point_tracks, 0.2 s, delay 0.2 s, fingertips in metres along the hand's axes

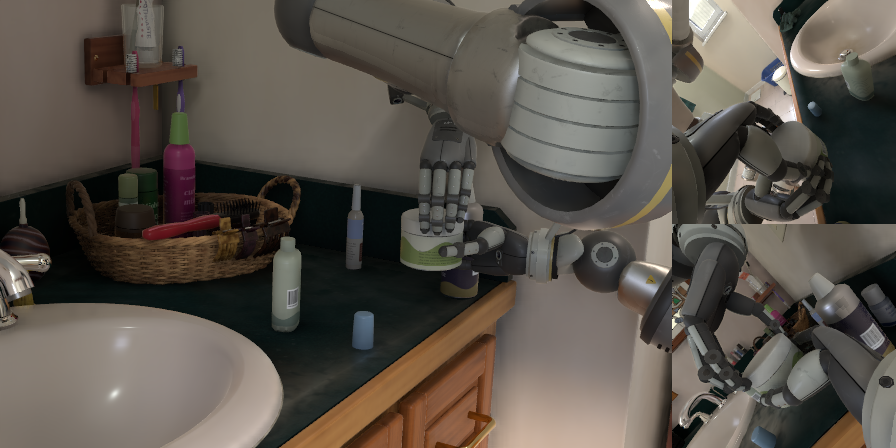R 115 22 1329, -92 9 -37, -38 -27 89, 64, tips 13 2 105, 18 79 105, 3 79 105, -10 78 102, -23 75 92. L 113 -10 1323, -4 96 26, 19 -25 95, 64, tips 20 -3 104, 16 -80 105, 2 -79 105, -12 -73 102, -23 -75 91. Camera 1318, 4 -96 -26
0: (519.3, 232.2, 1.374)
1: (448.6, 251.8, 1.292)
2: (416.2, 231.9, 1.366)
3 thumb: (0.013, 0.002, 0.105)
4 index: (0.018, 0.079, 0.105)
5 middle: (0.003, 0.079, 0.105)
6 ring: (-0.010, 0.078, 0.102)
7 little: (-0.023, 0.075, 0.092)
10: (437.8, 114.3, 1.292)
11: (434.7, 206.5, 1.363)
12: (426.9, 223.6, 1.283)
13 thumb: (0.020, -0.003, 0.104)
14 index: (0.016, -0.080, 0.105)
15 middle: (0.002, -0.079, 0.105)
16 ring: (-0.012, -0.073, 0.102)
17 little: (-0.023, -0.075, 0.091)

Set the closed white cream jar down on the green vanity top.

0: (519.0, 231.4, 1.375)
1: (450.7, 251.4, 1.291)
2: (416.2, 231.4, 1.365)
3 thumb: (0.013, 0.001, 0.105)
4 index: (0.017, 0.080, 0.105)
6 ring: (-0.010, 0.079, 0.102)
7 little: (-0.023, 0.076, 0.092)
10: (437.2, 114.7, 1.291)
11: (433.9, 208.2, 1.356)
12: (426.4, 222.5, 1.290)
13 thumb: (0.003, -0.042, 0.095)
14 index: (0.017, -0.056, 0.104)
15 middle: (0.005, -0.068, 0.105)
16 ring: (-0.008, -0.069, 0.102)
17 little: (-0.023, -0.076, 0.091)
